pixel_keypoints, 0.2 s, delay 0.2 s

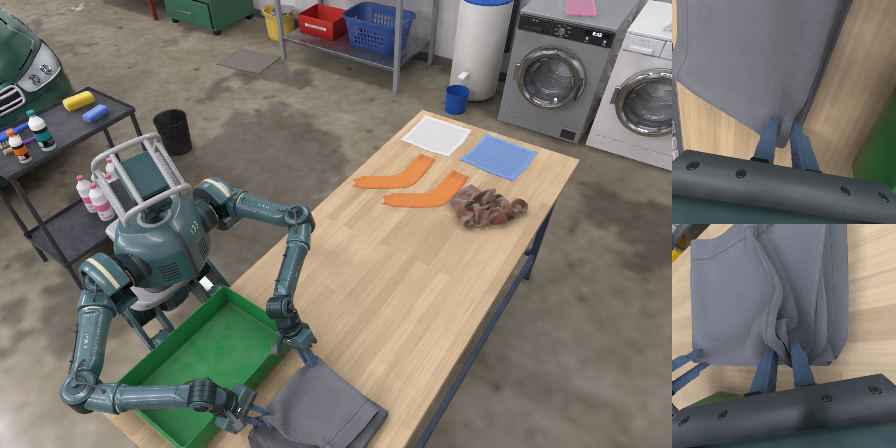R -196 517 1323, 59 50 63, -45 85 -27, 18. L -77 400 1445, 37 82 44, -71 -6 70, 18. Base. Camera 1350, -4 -72 -69

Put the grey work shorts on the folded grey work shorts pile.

R394768500430773501422801499 L456658500467699503479706496 B500500500
